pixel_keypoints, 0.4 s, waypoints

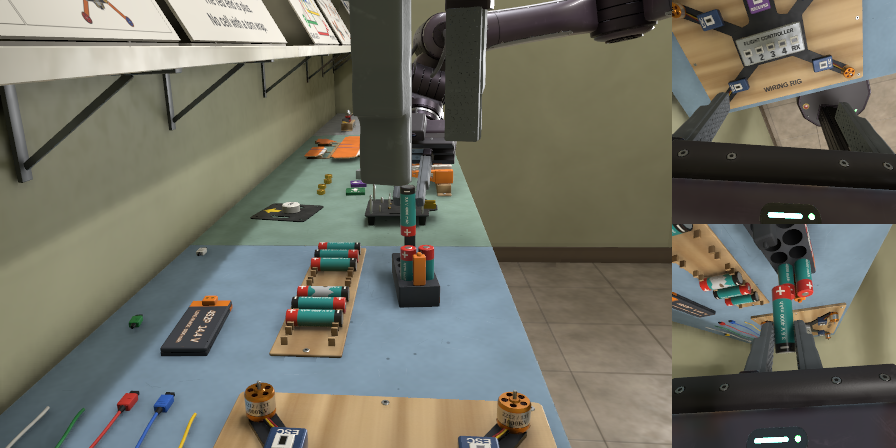R 102 -40 806, -18 85 -50, 96 4 -28, 20. L 48 -45 294, 4 96 29, 45 -28 85, 110. Base. Camera 333, -4 -96 -29

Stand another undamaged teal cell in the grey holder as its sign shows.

R580401502559500498582502501 L595076497627344498543401497 B500500500
